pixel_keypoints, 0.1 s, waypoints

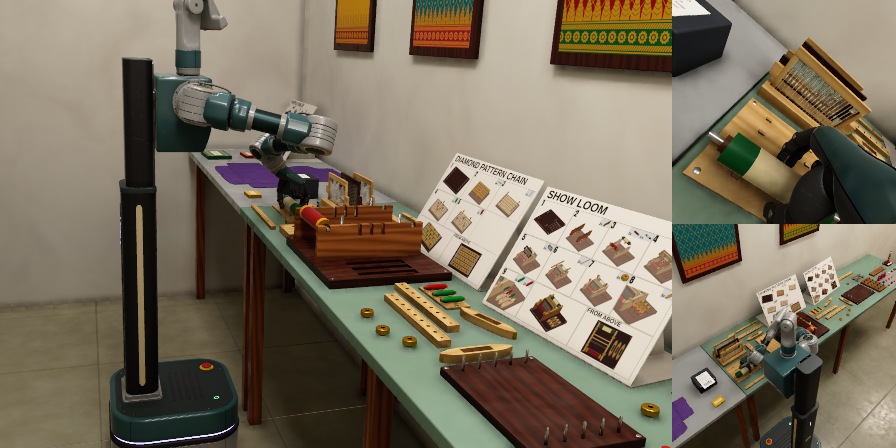R -147 -64 2299, -5 97 25, 94 -3 33, 51, tips 15 14 124, 24 80 125, 7 80 125, -10 41 66, -21 39 59. Base. Camera 1348, 5 -97 -25

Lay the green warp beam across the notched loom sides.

R457417500447470501463469499t500508500i500491501m500491500r500500499l500500500 B500501500
